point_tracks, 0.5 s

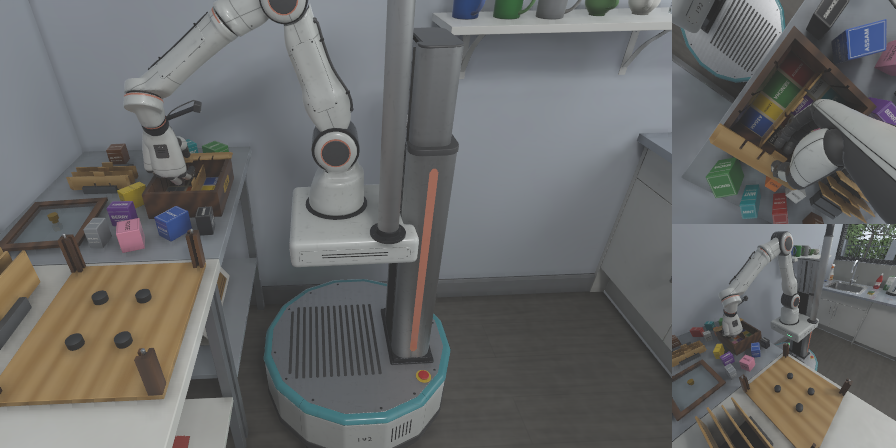R -447 -186 1333, -6 -6 100, 4 100 6, 23, tips 22 44 176, 34 89 178, 9 88 178, -14 57 93, -30 55 85. Base. Camera 1441, -1 -83 -55
0: (173.1, 157.2, 1.213)
1: (184.9, 153.5, 1.331)
2: (185.8, 168.0, 1.334)
3: (0.022, 0.044, 0.176)
4: (0.034, 0.089, 0.178)
5: (0.009, 0.088, 0.178)
6: (-0.014, 0.057, 0.093)
7: (-0.030, 0.055, 0.085)
base: (0.000, 0.000, 0.000)

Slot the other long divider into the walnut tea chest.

0: (173.5, 156.3, 1.219)
1: (185.2, 152.7, 1.337)
2: (186.1, 167.0, 1.340)
7: (-0.030, 0.056, 0.084)
